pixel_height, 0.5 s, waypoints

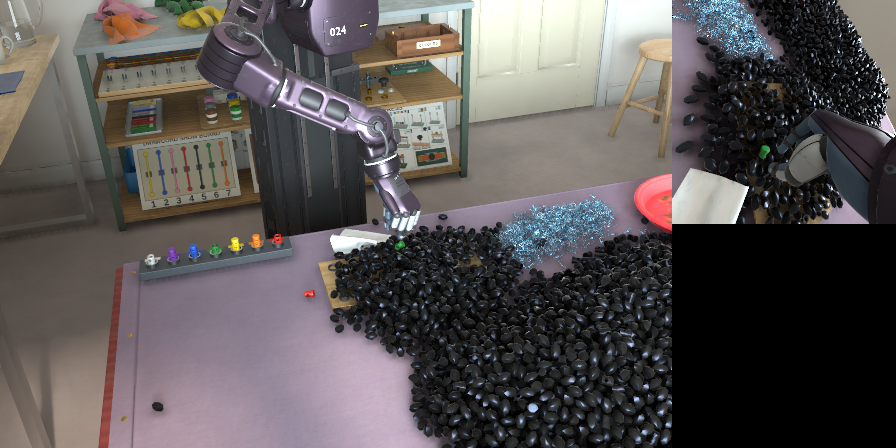R 66 662 1139, -23 96 18, 72 29 -63, 8, tips 13 25 104, 13 53 105, 5 37 62, -8 34 55, -18 33 50. Base. Camera 733, -3 49 87, 100 7 0

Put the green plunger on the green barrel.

R397227074505433499501t500500500i500501500m500500499r500500500l500500500 B500500500
